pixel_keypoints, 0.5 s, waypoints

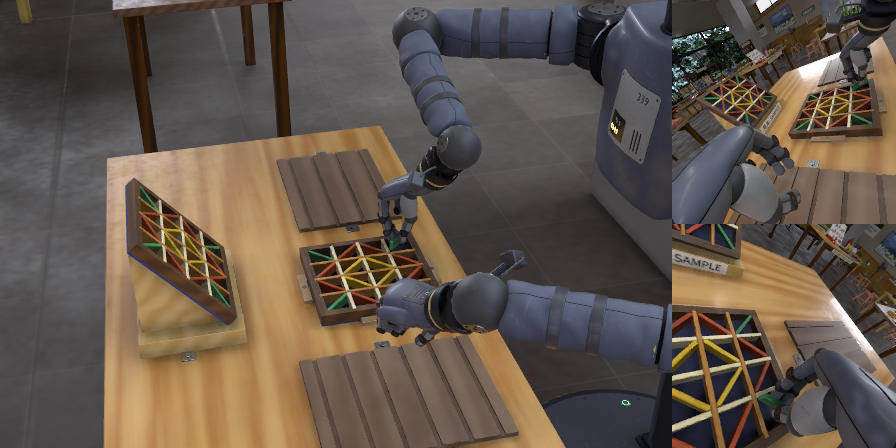R 110 20 1653, 1 87 50, -80 -29 52, 1, tips 15 38 125, 24 53 126, 6 55 125, -10 43 56, -22 42 51. L 106 153 1338, -3 63 78, 73 55 -41, 24, tips 15 -27 124, 24 -66 125, 6 -66 126, -10 -40 66, -21 -39 60. Base. Camera 929, -3 -85 -53

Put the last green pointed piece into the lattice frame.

R560433500564522503556517501t503518493i497489495m500493497r500499500l500500500 L580585500583669501562645499t500499500i500500500m500500500r500500500l500500500 B500500500
